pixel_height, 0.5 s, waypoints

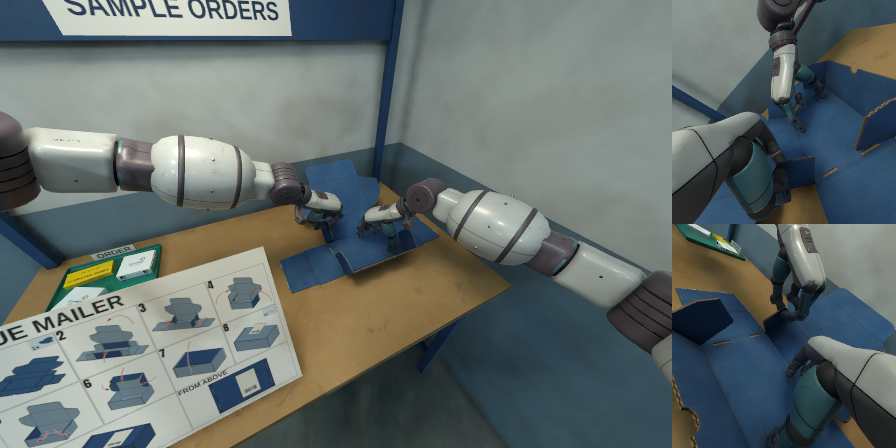R 135 546 563, -1 100 1, -80 -1 60, 63, tips 17 1 152, 22 113 155, 9 54 93. L -32 497 586, -4 97 22, -86 8 -50, 0, tips 22 -46 133, 28 -64 136, 9 -55 79. Base. Head 3 40. Camera 568, 0 64 77, 100 0 0

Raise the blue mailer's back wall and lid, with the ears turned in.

R373244004500500502499t509503501i500503499m500500500 L331234054505500512500t507482490i504517488m500500500 B500500500
